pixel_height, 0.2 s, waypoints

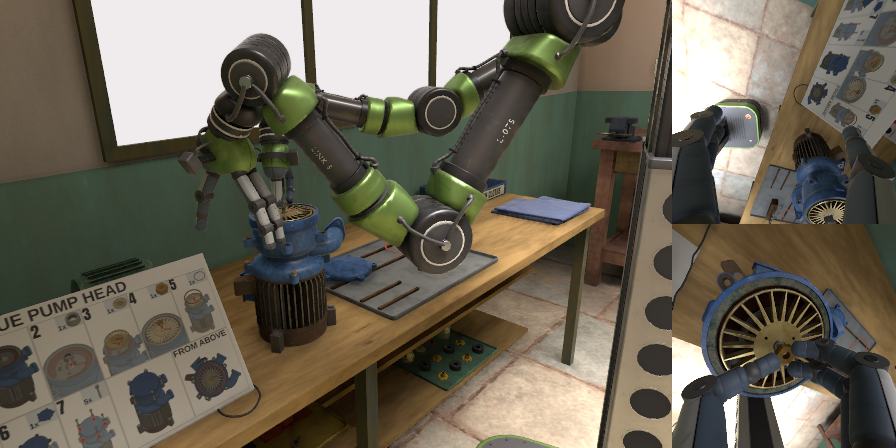R -126 281 1013, 4 94 33, 7 -33 94, 8, tips 0 -12 130, 12 15 131, -12 10 131. L -159 222 675, 0 100 0, -84 0 54, 126, tips 0 75 145, 12 -74 147, -12 -74 147. Base. Camera 592, -1 31 95, 100 4 0

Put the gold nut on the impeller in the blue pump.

R284204310500500500492t500503499i500492495m500498497 L235228370500500500500 B500500500
